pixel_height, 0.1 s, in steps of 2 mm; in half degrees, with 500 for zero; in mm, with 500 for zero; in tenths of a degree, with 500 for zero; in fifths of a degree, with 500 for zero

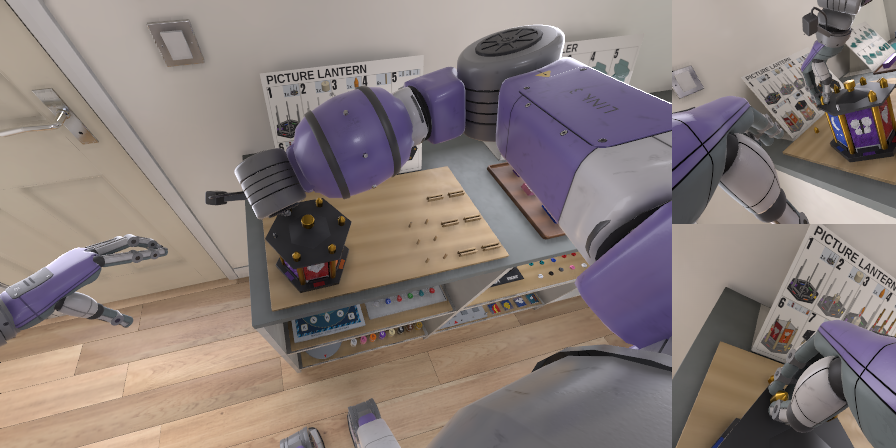R -100 431 347, -4 100 6, 3 -6 100, 5, tips 15 36 124, 24 55 125, 7 57 125, -10 43 56. L -311 407 168, 38 88 27, -34 40 -85, 96, tips 15 12 123, 21 -106 124, 4 -106 125, -13 -107 122. Base. Head -21 55. Camera 1400, 0 82 58, 100 0 0

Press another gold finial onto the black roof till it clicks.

R286206484500500500498t500499500i500501500m500501500r500500500 L140284497 B500500500
